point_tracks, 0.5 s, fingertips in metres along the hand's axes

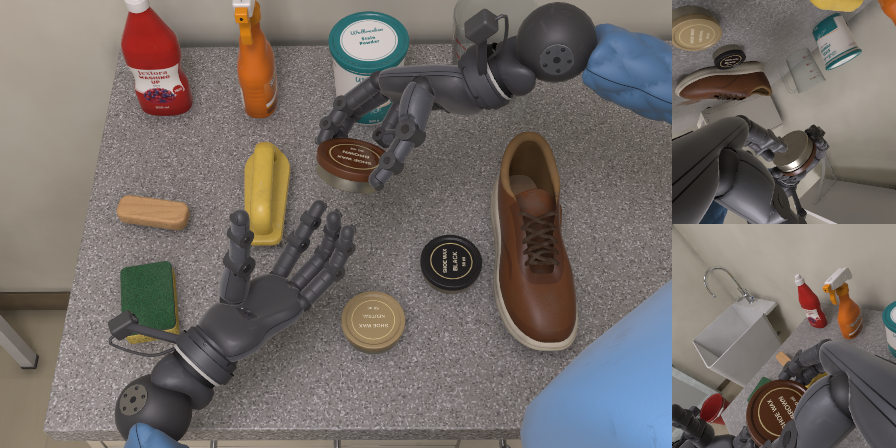R 21 -69 835, -60 80 8, -54 -48 69, 70, tips 17 4 124, 28 90 125, 6 89 124, -14 42 57. L -51 -3 800, 31 -88 -36, -70 4 -71, 94, tips 17 9 123, 29 -101 125, 6 -103 125, -18 -103 121. Camera 932, -2 -54 -84
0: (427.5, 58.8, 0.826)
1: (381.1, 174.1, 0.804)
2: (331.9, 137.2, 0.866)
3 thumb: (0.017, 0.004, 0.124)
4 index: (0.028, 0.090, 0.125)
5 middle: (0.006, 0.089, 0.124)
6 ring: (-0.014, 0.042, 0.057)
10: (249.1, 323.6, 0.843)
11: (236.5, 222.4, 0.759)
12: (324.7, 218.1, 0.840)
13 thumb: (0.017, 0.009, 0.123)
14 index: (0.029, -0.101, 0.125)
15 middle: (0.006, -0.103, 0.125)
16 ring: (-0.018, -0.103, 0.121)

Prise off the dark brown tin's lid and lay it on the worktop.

0: (386.9, 69.2, 0.788)
1: (323.1, 176.8, 0.754)
2: (284.4, 148.1, 0.810)
3 thumb: (0.022, 0.044, 0.118)
4 index: (0.026, 0.066, 0.123)
5 middle: (0.006, 0.071, 0.121)
6 ring: (-0.013, 0.043, 0.056)
10: (256.0, 303.2, 0.834)
11: (244.0, 198.5, 0.751)
12: (332.4, 196.5, 0.831)
14 index: (0.029, -0.103, 0.125)
15 middle: (0.006, -0.102, 0.125)
